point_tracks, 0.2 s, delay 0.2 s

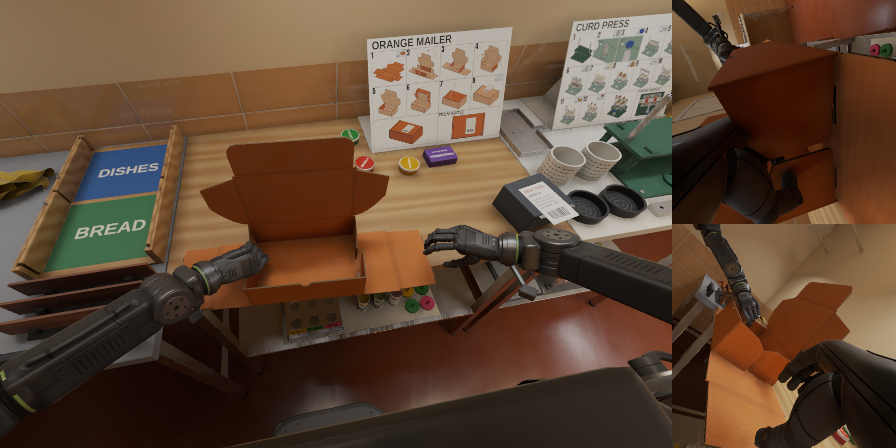R 217 70 638, -54 35 76, -79 -53 -32, 48, tips 12 9 105, 18 70 105, 4 70 105, -10 70 102, -22 69 93. L -182 61 665, 3 -40 92, -100 5 5, 0, tips 17 -33 91, 16 -45 90, 5 -38 52, -9 -36 47, -18 -35 42. Base. Head -10 54. Camera 623, 0 -59 -81
0: (490.4, 238.7, 0.547)
1: (448.0, 264.0, 0.649)
2: (426.2, 248.1, 0.627)
3: (0.012, 0.009, 0.105)
4: (0.018, 0.070, 0.105)
5: (0.004, 0.070, 0.105)
6: (-0.010, 0.070, 0.102)
7: (-0.022, 0.069, 0.093)
10: (234.5, 282.0, 0.555)
11: (248.2, 250.8, 0.665)
12: (257.1, 250.4, 0.664)
13: (0.017, -0.033, 0.091)
14: (0.016, -0.045, 0.090)
15: (0.005, -0.038, 0.052)
16: (-0.009, -0.036, 0.047)
17: (-0.018, -0.035, 0.042)
base: (0.000, 0.000, 0.000)
head: (-0.174, 0.943)

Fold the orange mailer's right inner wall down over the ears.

0: (472.2, 254.6, 0.586)
1: (435.0, 275.9, 0.689)
2: (414.0, 261.0, 0.667)
3: (0.012, 0.008, 0.105)
5: (0.004, 0.069, 0.105)
7: (-0.023, 0.072, 0.092)
10: (235.6, 283.4, 0.558)
11: (249.2, 251.4, 0.668)
12: (258.1, 251.1, 0.667)
13: (0.017, -0.052, 0.079)
14: (0.020, -0.028, 0.076)
15: (0.005, -0.037, 0.053)
16: (-0.009, -0.035, 0.047)
17: (-0.018, -0.034, 0.043)
